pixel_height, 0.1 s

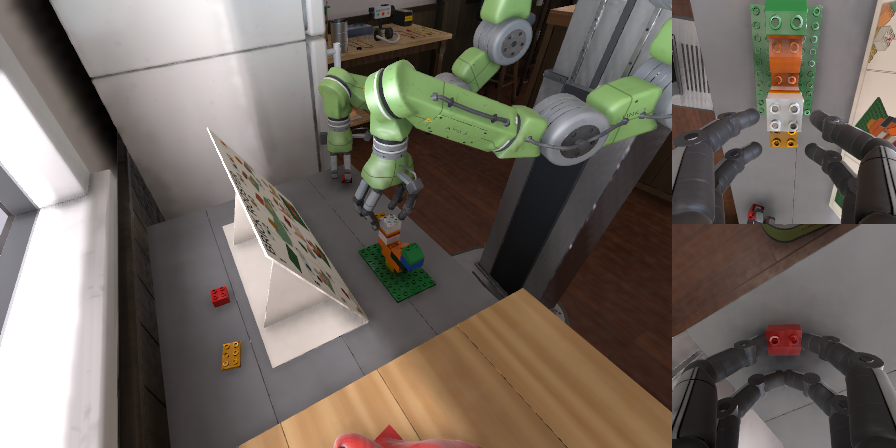R -12 538 829, 0 100 0, 0 0 -100, 25, tips 19 -20 146, 18 21 146, -18 5 140, -18 -5 140. L 77 442 526, -1 100 4, -90 1 -44, 46, tips 19 31 147, 18 -31 147, -18 -30 147, -18 30 147. Base. Camera 559, -3 66 75, 100 5 0

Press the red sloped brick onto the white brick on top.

R340172028500500500485t500525489i500464482m500482490r500518490 L384208133500500500501t500501500i500500500m500499500r500501500 B500500500
